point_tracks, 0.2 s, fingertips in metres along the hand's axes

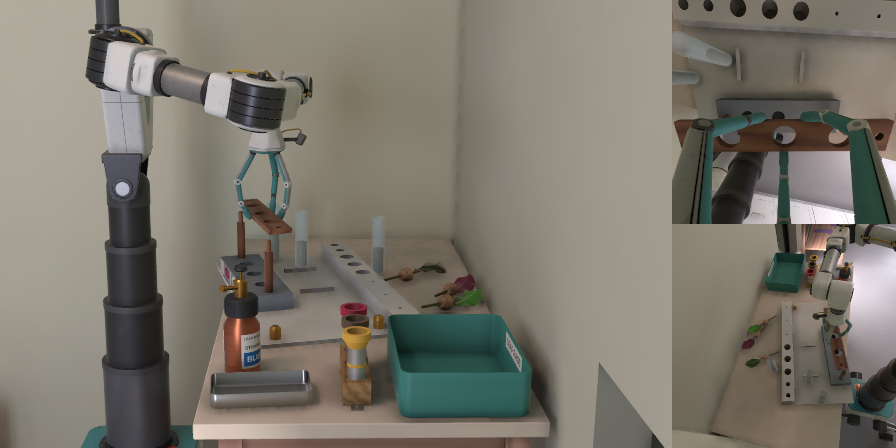R -158 -25 2277, -1 97 22, -21 22 -95, 64, tips 0 -38 199, 32 17 199, -36 21 200. Base. Camera 705, 0 -97 -24
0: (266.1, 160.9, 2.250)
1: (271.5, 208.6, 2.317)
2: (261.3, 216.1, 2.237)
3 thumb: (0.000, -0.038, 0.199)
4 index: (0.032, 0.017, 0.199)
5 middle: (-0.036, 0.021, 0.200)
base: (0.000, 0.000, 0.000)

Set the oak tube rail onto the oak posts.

0: (256.8, 163.8, 2.258)
1: (261.7, 211.6, 2.319)
2: (252.8, 218.2, 2.253)
3 thumb: (0.000, -0.031, 0.198)
4 index: (0.023, 0.014, 0.198)
5 middle: (-0.023, 0.013, 0.197)
